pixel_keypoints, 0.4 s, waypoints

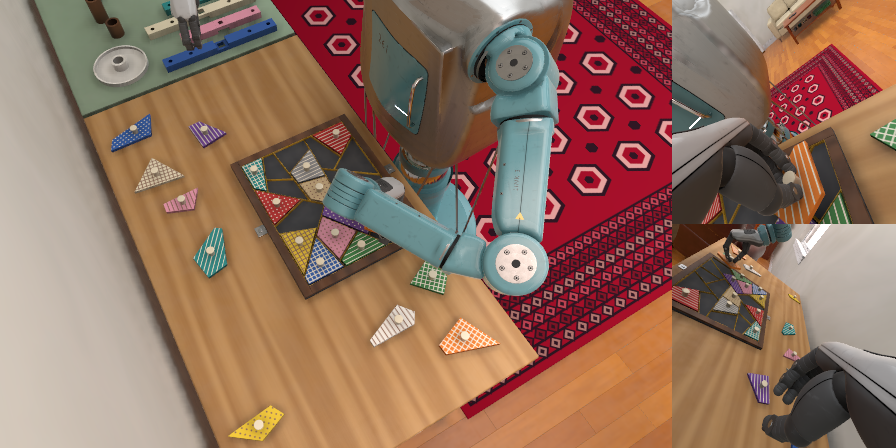R -313 -419 1150, 1 48 88, 7 87 -48, 25, tips 15 27 124, 21 67 125, 4 66 125. L 99 -17 1050, 0 48 88, -64 67 -37, 7, tips 16 -35 124, 21 -60 125, 4 -54 124. Base. Camera 986, -1 -48 -88

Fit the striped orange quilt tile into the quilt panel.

R346152500361210502360233499t500500500i500500500m500500500 L560449526552500525559491522t501496499i500504499m500499500 B500500500
